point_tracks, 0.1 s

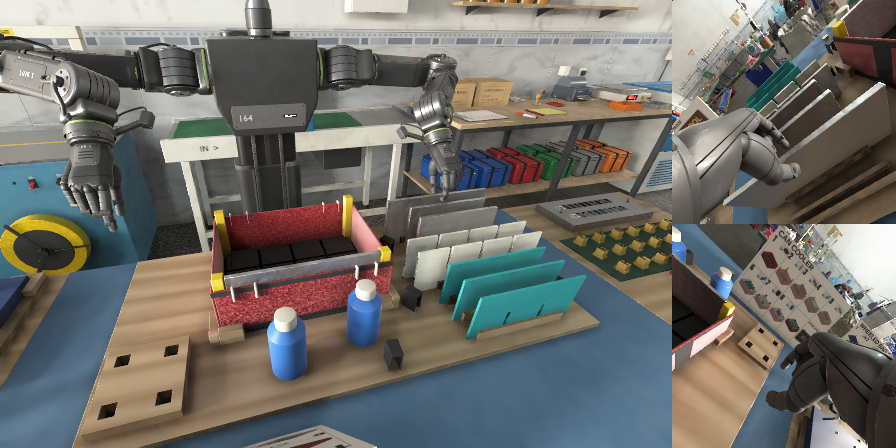R -356 -11 533, -2 85 53, 28 51 -82, 21, tips 12 16 104, 13 63 105, 5 37 62, -8 34 55, -18 33 50. L 246 -72 789, 0 87 49, -31 -46 83, 14, tips 12 -21 104, 13 -57 105, 6 -36 62, -8 -34 55, -18 -32 50. Base. Camera 482, 1 -85 -52
0: (87.1, 143.9, 0.470)
1: (118.6, 210.2, 0.549)
2: (111.8, 222.7, 0.516)
3: (0.012, 0.016, 0.104)
4: (0.013, 0.063, 0.105)
5: (0.005, 0.037, 0.062)
6: (-0.008, 0.034, 0.055)
7: (-0.018, 0.033, 0.050)
10: (446.0, 143.3, 0.730)
11: (433.7, 190.2, 0.803)
12: (441.7, 195.6, 0.775)
13: (0.012, -0.021, 0.104)
14: (0.013, -0.057, 0.105)
15: (0.006, -0.036, 0.062)
16: (-0.008, -0.034, 0.055)
17: (-0.018, -0.032, 0.050)
base: (0.000, 0.000, 0.000)

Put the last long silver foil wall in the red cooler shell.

0: (87.0, 143.7, 0.470)
1: (118.5, 210.1, 0.549)
2: (111.8, 222.4, 0.516)
5: (0.005, 0.037, 0.061)
7: (-0.017, 0.033, 0.049)
10: (445.4, 144.7, 0.732)
11: (433.1, 191.3, 0.805)
12: (441.2, 196.9, 0.777)
13: (0.012, -0.020, 0.104)
14: (0.012, -0.057, 0.105)
15: (0.005, -0.037, 0.062)
17: (-0.018, -0.033, 0.050)
